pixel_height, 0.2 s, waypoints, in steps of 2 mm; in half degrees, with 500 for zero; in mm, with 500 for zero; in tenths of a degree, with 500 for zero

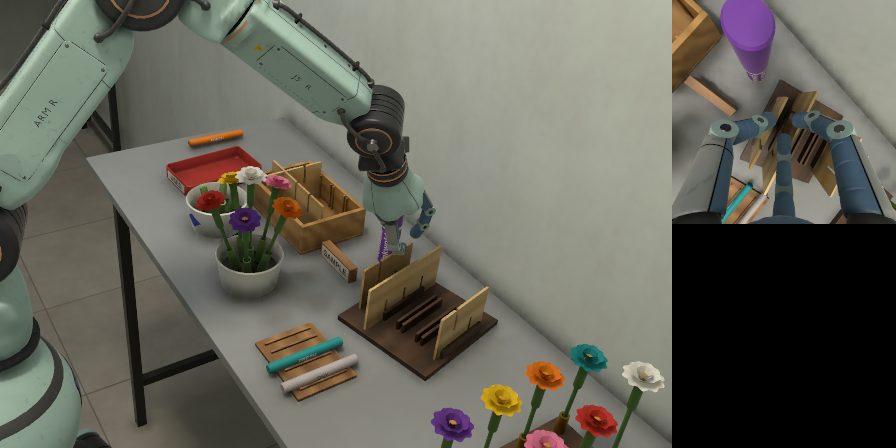R 161 675 975, 28 92 29, 72 -1 -69, 22, tips 0 -19 147, 16 10 147, -17 10 147. Base. Camera 1600, 5 56 83, 100 -8 0

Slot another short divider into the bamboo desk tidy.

R400240456500500500501t500500500i500500500m500500500
